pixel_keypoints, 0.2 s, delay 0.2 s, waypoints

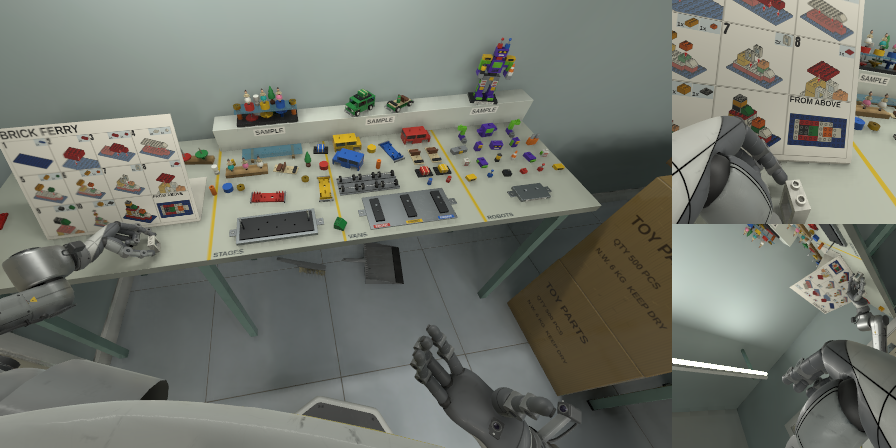R 166 163 335, -25 -72 -65, -75 -28 60, 104, tips 9 -10 133, 25 112 135, 7 113 135, -11 113 131. L -509 52 806, 66 25 71, 33 75 -57, 28, tips 14 -20 134, 16 -82 135, 7 -47 80, -11 -43 71. Base. Camera 699, 0 -61 -80

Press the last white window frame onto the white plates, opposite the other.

R636762500706762501592669500t500500500i500500500m500500500r500500500 L260511496314538493315515499t500501500i499500500m500500500r500500500 B500499500
